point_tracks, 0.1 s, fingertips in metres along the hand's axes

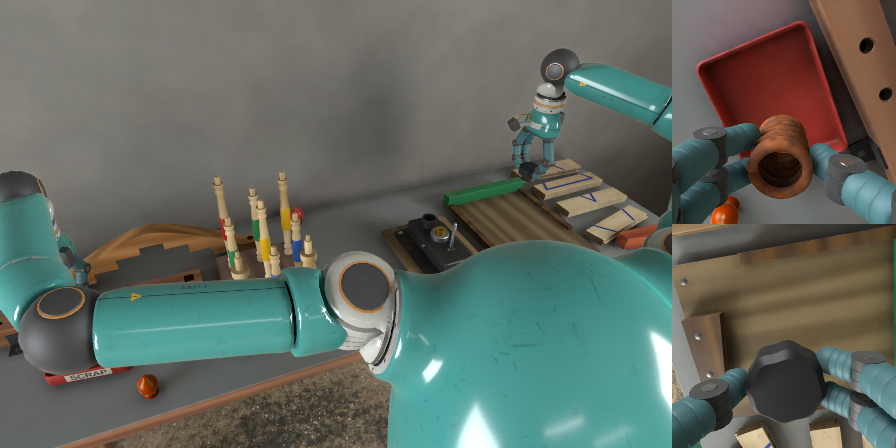R 454 -132 1055, 0 80 61, -25 -59 77, 37, tips 0 -28 145, 12 26 146, -12 27 146. L -472 142 810, 0 79 61, 18 -60 78, 26, tips 0 22 145, 12 -22 147, -12 -22 147. Base. Camera 742, 0 -79 -61
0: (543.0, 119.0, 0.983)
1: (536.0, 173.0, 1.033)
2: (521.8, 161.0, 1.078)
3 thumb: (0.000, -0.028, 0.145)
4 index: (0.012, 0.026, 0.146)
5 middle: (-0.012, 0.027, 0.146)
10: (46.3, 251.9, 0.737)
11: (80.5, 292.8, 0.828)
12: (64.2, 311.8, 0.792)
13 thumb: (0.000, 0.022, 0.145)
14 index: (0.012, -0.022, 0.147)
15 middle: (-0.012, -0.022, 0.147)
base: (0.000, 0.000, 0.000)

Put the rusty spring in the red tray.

0: (543.1, 118.8, 0.983)
1: (534.2, 171.2, 1.039)
2: (523.6, 162.2, 1.072)
3 thumb: (0.000, -0.003, 0.136)
4 index: (0.012, 0.006, 0.140)
5 middle: (-0.012, 0.005, 0.139)
10: (42.5, 258.8, 0.735)
11: (74.1, 301.5, 0.822)
12: (63.1, 314.9, 0.797)
13 thumb: (0.000, 0.005, 0.139)
14 index: (0.012, -0.008, 0.142)
15 middle: (-0.012, -0.008, 0.142)
